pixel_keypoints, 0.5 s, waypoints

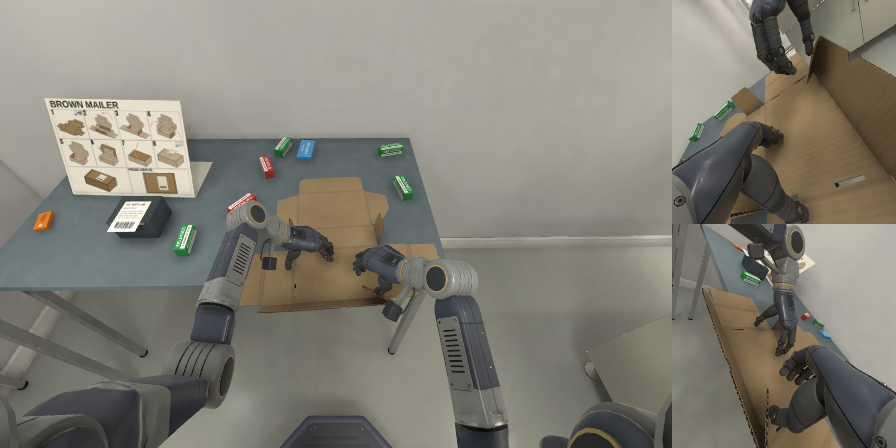R 80 134 688, -12 53 84, -66 -68 33, 45, tips 14 17 124, 21 77 125, 4 77 125, -12 78 122, -27 80 109. L -73 105 793, 3 62 78, -97 21 -14, 96, tips 15 11 122, 21 -106 124, 4 -105 125, -13 -107 122, -28 -104 102. Base. Head 0 50. Camera 690, 0 -64 -77

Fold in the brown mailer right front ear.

R539574502536616503519589500t503500501m500500500r500500500l500500500 L469522512454567508491554509t500496501i500500499m501507502r500501500l500500501 B500500500
